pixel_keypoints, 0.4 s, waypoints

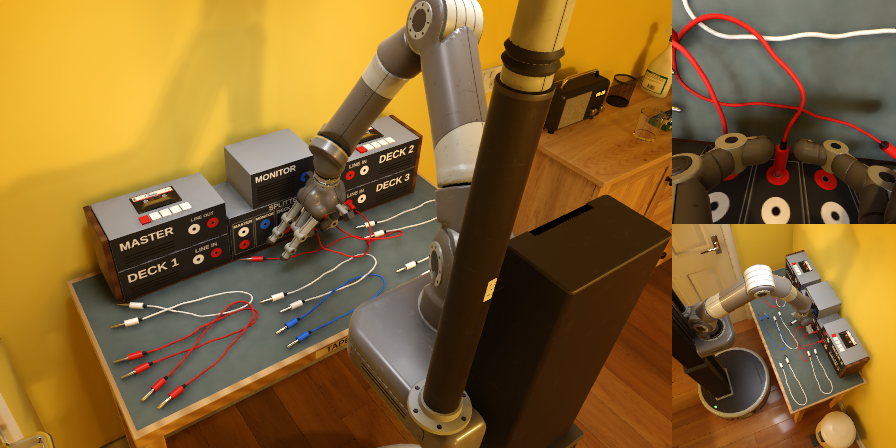R -49 19 1476, -15 67 72, -78 37 -50, 18, tips 0 -22 158, 30 116 164, 0 19 160, -30 115 165. Camera 996, 4 -78 -63

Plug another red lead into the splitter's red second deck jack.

R486460499487505500472516498t500500500i500508493m500500500r500511490
